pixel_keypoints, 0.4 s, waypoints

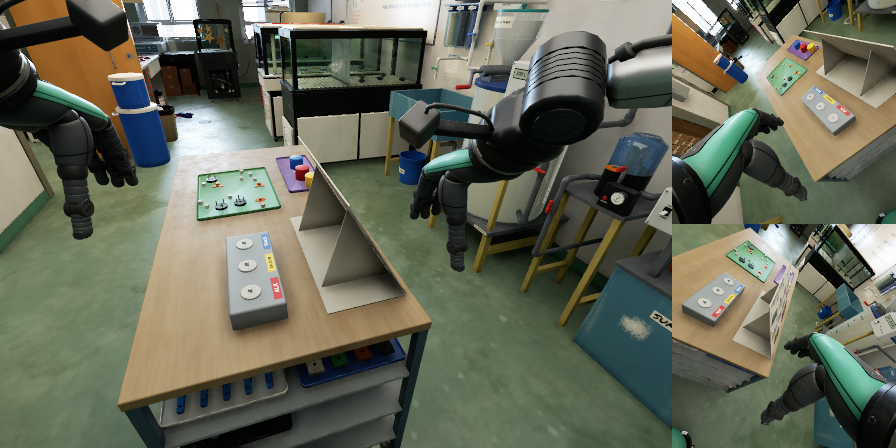R 132 12 427, -1 84 54, -18 -53 83, 96, tips 15 -12 123, 21 106 124, 4 106 125, -13 107 122, -28 104 102. L -255 -28 360, -1 84 53, 18 53 -83, 96, tips 15 12 123, 21 -106 124, 4 -106 125, -13 -107 122, -28 -104 102. Base. Head -10 30. Camera 546, 1 -84 -54

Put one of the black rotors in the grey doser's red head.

R616380502619553502581480502 L223287503 B494596403
